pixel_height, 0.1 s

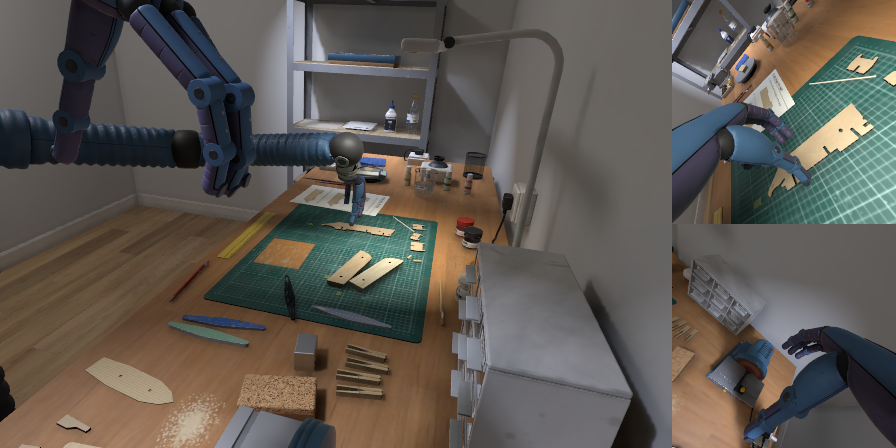R -132 82 290, 0 100 0, 96 0 -27, 116, tips 15 -27 139, 23 111 142, 6 111 142, -11 111 137. L 73 460 1117, -1 100 -3, -24 -3 -97, 57, tips 15 -5 144, 24 -77 142, 6 -77 142, -8 -31 70. Camera 499, 2 40 92, 100 -4 0

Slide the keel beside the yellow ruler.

R143158417500500500500 L354215040500500499499t500500500i500500500m500500500r500500500
